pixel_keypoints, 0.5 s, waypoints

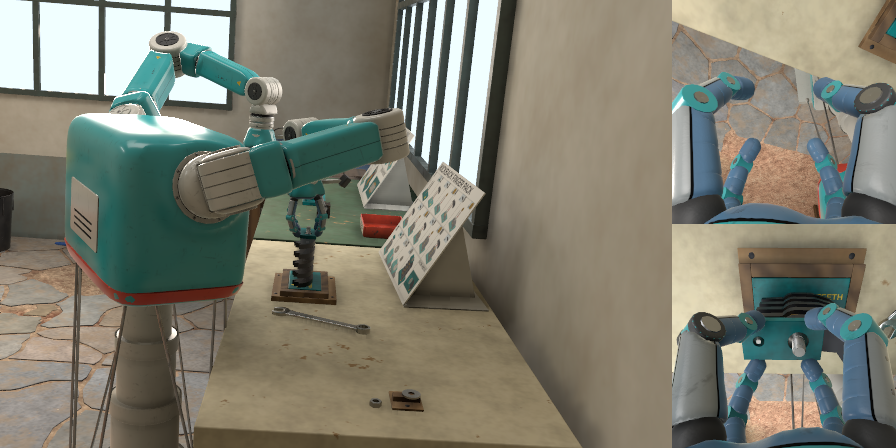R -63 11 1691, 4 97 25, -68 20 -70, 46, tips 0 -29 123, 31 0 124, 0 31 124, -32 0 124. L -192 -110 1847, -9 97 23, 92 17 -35, 64, tips 0 39 123, 38 0 123, 0 -39 123, -39 0 123. Base. Camera 549, 8 -97 -23

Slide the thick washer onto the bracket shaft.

R469428500493497516447517483t500457500i564500487m500542499r437500486 L425359500t500500500i500500500m500500500r500500500 B500500500
